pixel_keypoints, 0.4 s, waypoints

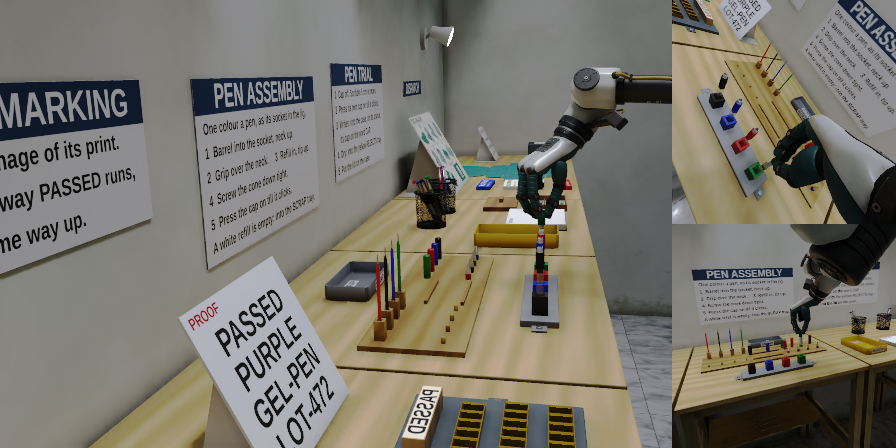R 378 -23 1289, 1 98 19, -97 5 -23, 4, tips 15 35 124, 24 54 125, 6 54 126, -11 43 56, -22 42 51. Base. Camera 394, -5 -98 -20

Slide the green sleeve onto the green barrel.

R707393503708490501698490502t500514496i499494498m500493497r501500500l501500500 B500501500
